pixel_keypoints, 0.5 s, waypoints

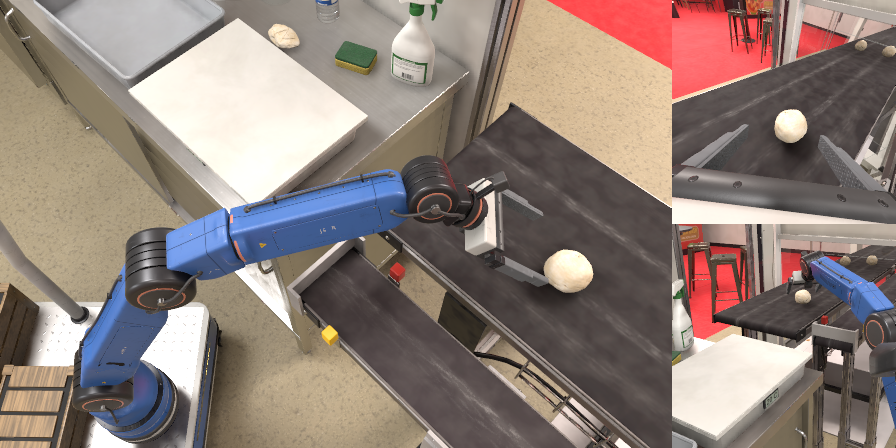R 373 42 1112, 81 36 47, -10 86 -50, 128. Camera 2036, -5 -50 -86

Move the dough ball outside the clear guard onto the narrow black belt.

R669506509709489507716594508
